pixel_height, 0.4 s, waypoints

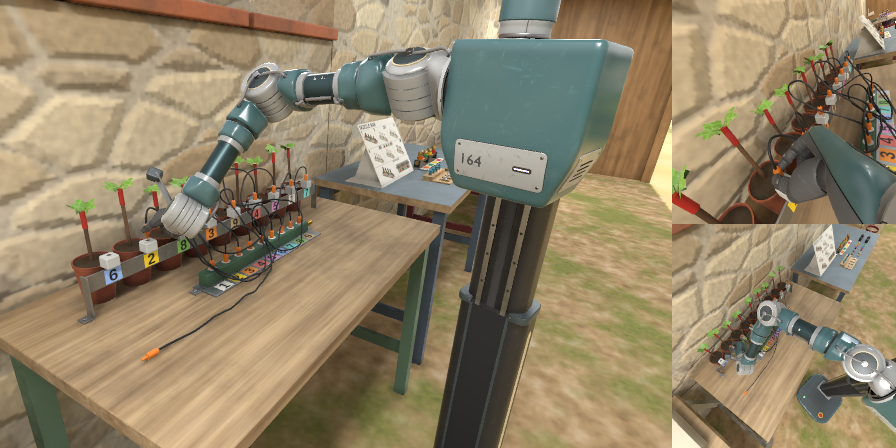R -425 391 903, -82 53 21, 24 0 97, 1, tips 16 36 124, 16 58 125, 7 45 62, -11 43 56, -22 41 51. Base. Camera 558, 2 37 93, 100 -6 0

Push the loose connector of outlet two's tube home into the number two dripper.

R148228161500500500499t499509497i501490496m500500500r500500500l500500500 B500500500
